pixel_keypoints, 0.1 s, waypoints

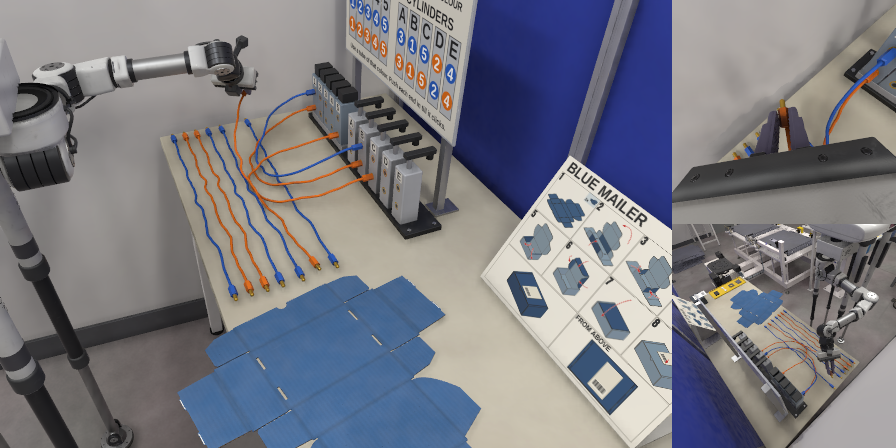R -253 -370 1579, 10 10 99, 99 11 -11, 14. Base. Camera 847, 0 -78 -63

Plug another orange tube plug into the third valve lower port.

R407275493422299491429301490 B500500500
